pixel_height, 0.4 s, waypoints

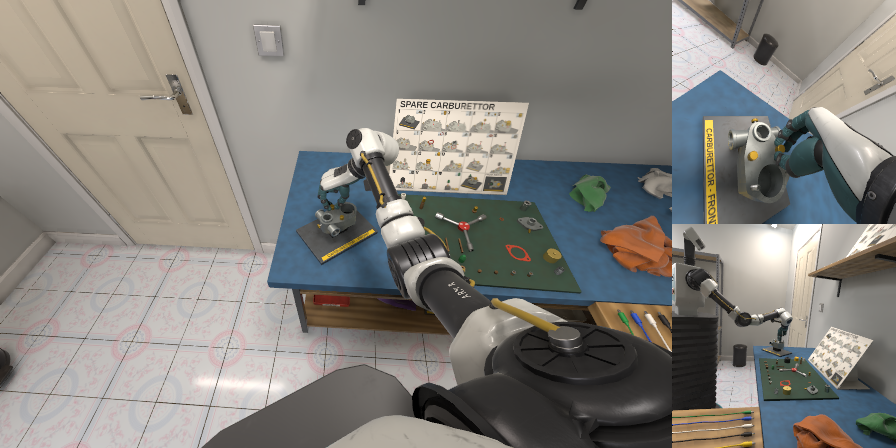R -6 589 572, -5 100 1, -100 -5 9, 5, tips 15 37 123, 24 57 125, 6 56 125, -10 40 63, -21 39 56. Base. Head -26 49. Camera 694, 0 76 65, 100 0 0

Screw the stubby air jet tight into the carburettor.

R332205105500591500495t502511497i498493498m500494498r500500496l500501497 B500500500 E501500
